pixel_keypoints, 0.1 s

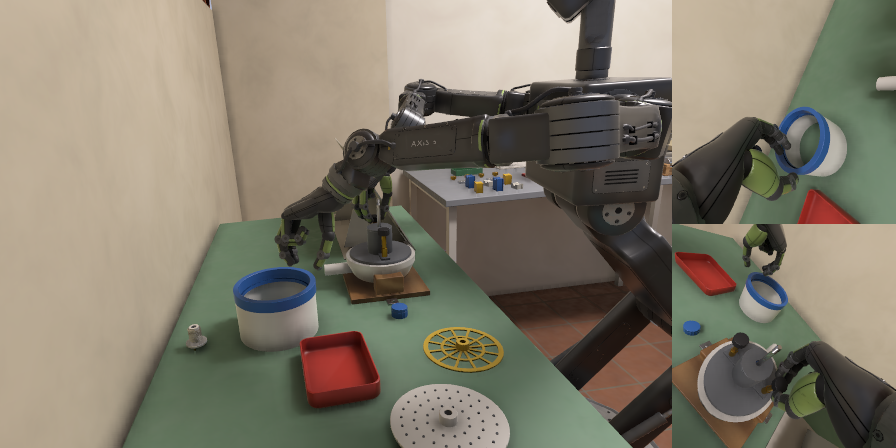R 90 -20 1055, 7 95 31, -92 19 -35, 17, tips 15 30 124, 24 63 125, 6 62 125, -9 40 59, -21 39 53. L -55 64 803, -10 99 12, 90 14 -41, 35, tips 15 -22 124, 24 -72 125, 6 -71 126, -10 -40 66, -22 -39 60. Base. Camera 457, -7 -95 -31

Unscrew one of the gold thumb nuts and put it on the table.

R535409500540484500534487498t502520494i498490496m499492496r500501499l500501499 L475452500t500500500i500500500m500500500r500500500l500500499 B500500500
